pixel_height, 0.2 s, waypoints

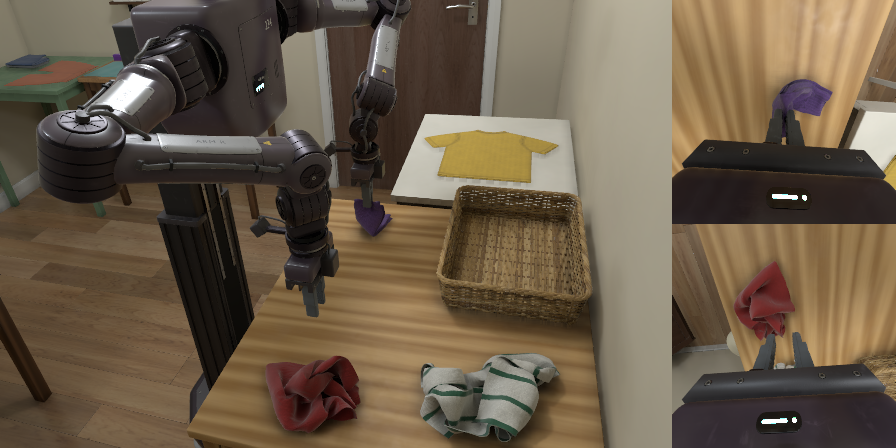R -83 629 720, 0 100 1, 30 -1 95, 24. L 28 716 1201, 1 100 1, 31 -1 95, 5. Base. Camera 820, -4 54 84, 100 8 0

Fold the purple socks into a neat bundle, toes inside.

R315302191 L370196103500481500495 B500500500
